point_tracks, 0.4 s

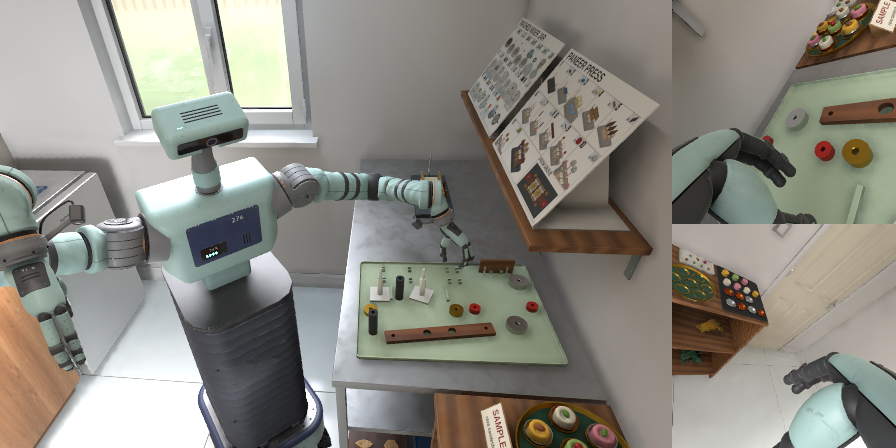R -365 153 575, 4 82 57, 55 46 -70, 81, tips 13 -10 103, 18 89 104, 3 90 105. L 327 104 1161, 0 85 53, -84 -29 46, 36, tips 13 -15 104, 20 -63 105, 5 -64 105. Base. Camera 874, -4 -82 -57
0: (30.3, 268.0, 0.507)
1: (66.1, 311.8, 0.610)
2: (74.1, 359.1, 0.540)
3: (0.013, -0.010, 0.103)
4: (0.018, 0.089, 0.104)
5: (0.003, 0.090, 0.105)
10: (459.3, 223.9, 1.097)
11: (442.9, 257.0, 1.174)
12: (462.2, 263.7, 1.149)
13: (0.013, -0.015, 0.104)
14: (0.020, -0.063, 0.105)
15: (0.005, -0.064, 0.105)
base: (0.000, 0.000, 0.000)

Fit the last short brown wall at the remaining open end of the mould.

0: (30.4, 268.0, 0.507)
1: (66.1, 311.9, 0.610)
2: (74.1, 359.1, 0.540)
10: (462.9, 222.8, 1.108)
11: (446.2, 257.4, 1.179)
12: (466.5, 260.5, 1.166)
